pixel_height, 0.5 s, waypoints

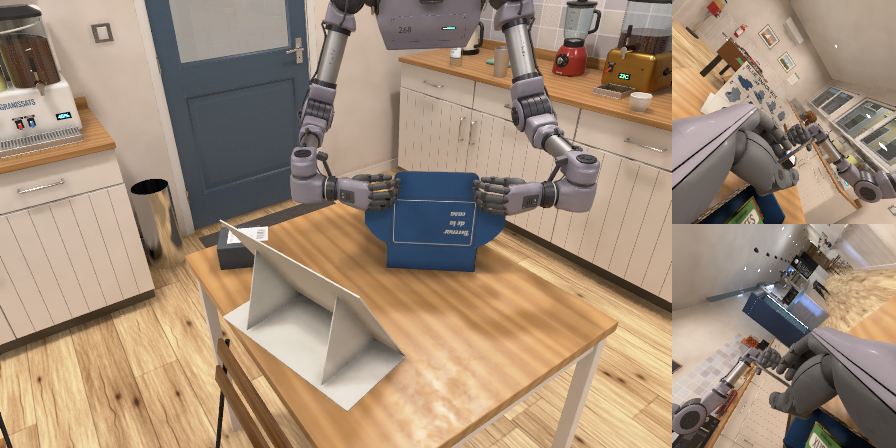R 120 541 1115, 91 1 42, 42 -2 -91, 26, tips 15 27 124, 22 68 125, 5 67 125, -13 67 122, -33 69 109. L 341 539 1083, -75 1 66, 66 2 75, 26, tips 15 -26 124, 22 -67 125, 5 -67 125, -13 -68 122, -33 -69 109. Base. Camera 810, -2 51 86, 100 4 0

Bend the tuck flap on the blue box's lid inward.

R398180270500500500498t500502500i500498500m500498500r500498500l500500500 L474182270500500500498t500498500i500500501m500502500r500502500l500502500 B500500500
